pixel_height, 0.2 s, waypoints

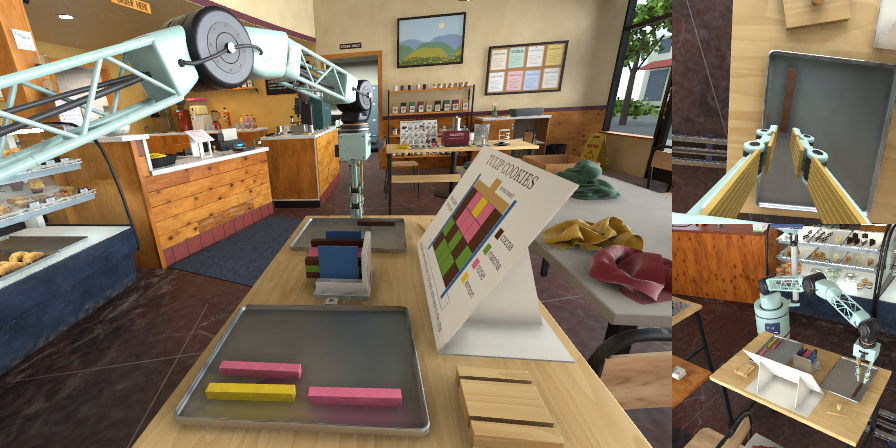R 51 310 1004, -1 100 -1, -20 -1 -98, 25. Base. Camera 367, -2 33 94, 100 5 0

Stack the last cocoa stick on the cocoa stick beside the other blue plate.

R356209057501500500500 B500500500
